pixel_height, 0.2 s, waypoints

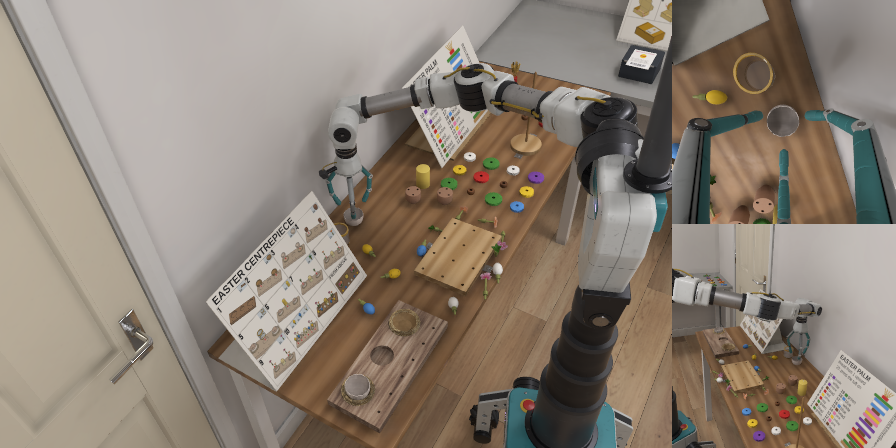R -84 1318 1393, 0 100 1, -8 -1 100, 73, tips 0 -43 199, 37 22 200, -37 22 200. Base. Camera 1388, -7 70 71, 100 10 0

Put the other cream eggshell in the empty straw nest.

R352208054499500500501t500500501i500500500m500500500 B500500500
